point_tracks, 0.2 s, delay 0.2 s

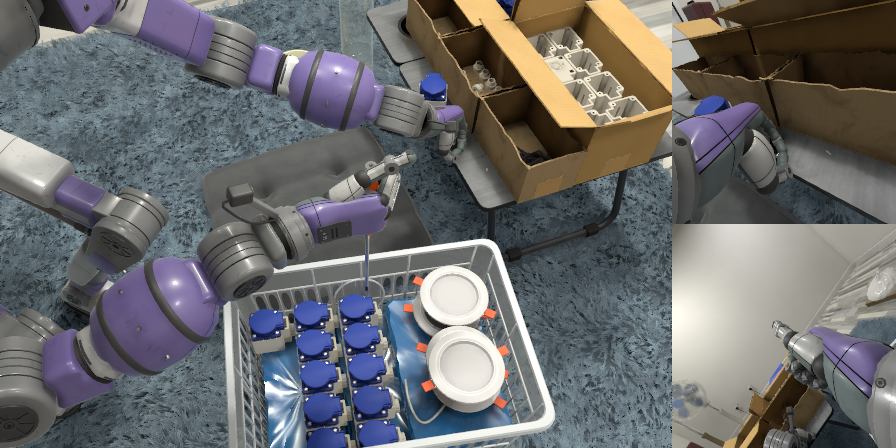R 54 -87 778, 37 -77 52, 93 28 -24, 0, tips 66 95 79, 22 43 69, 5 43 69, -12 40 67. L 229 -130 1177, 38 65 66, -42 75 -51, 0, tips 17 -38 106, 19 -50 107, 6 -44 70, -10 -41 63. Camera 1166, -4 -58 -82
0: (343.9, 227.6, 0.715)
1: (371.2, 150.0, 0.780)
2: (386.6, 154.0, 0.776)
3: (0.066, 0.095, 0.079)
4: (0.022, 0.043, 0.069)
5: (0.005, 0.043, 0.069)
6: (-0.012, 0.040, 0.067)
10: (440.8, 103.2, 1.098)
11: (456.6, 157.0, 1.172)
12: (460.0, 149.5, 1.182)
13: (0.017, -0.038, 0.106)
14: (0.019, -0.050, 0.107)
15: (0.006, -0.044, 0.070)
16: (-0.010, -0.041, 0.063)

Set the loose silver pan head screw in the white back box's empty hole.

0: (343.9, 227.4, 0.715)
1: (371.2, 149.9, 0.780)
2: (386.6, 153.9, 0.776)
3: (0.064, 0.096, 0.079)
4: (0.023, 0.044, 0.066)
5: (0.006, 0.045, 0.064)
6: (-0.012, 0.041, 0.064)
10: (442.3, 99.0, 1.083)
11: (459.2, 152.6, 1.159)
12: (461.8, 144.8, 1.169)
13: (0.017, -0.039, 0.106)
14: (0.019, -0.049, 0.107)
15: (0.006, -0.044, 0.071)
